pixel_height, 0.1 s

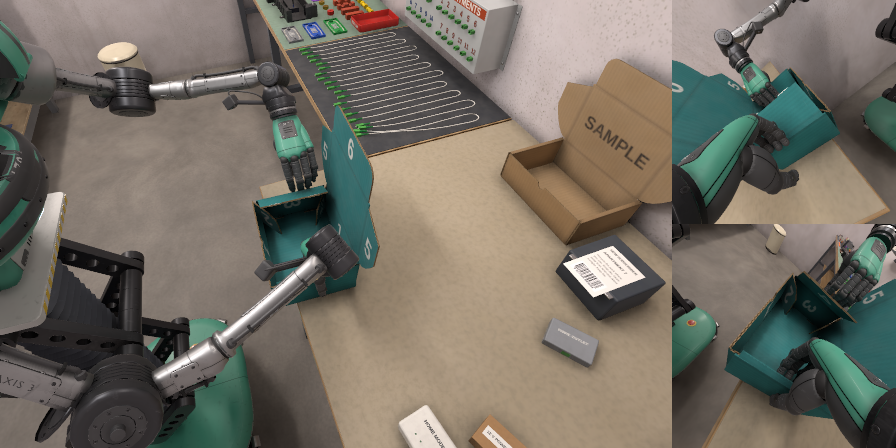R -60 664 419, 3 100 -8, -28 8 96, 27, tips 14 20 126, 21 62 125, 4 62 125, -13 59 122, -28 59 109. L -121 610 653, 5 100 -7, -28 8 96, 39, tips 15 -19 125, 21 -73 125, 4 -73 125, -12 -77 122, -28 -77 109. Base. Camera 693, -3 76 65, 100 4 0

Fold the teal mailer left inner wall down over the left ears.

R318281026501499501485t500519497i500499499m500498500r500498499l500500500 L292183073486501498513t500499500i501486501m499486502r500503499l500500500 B500500500
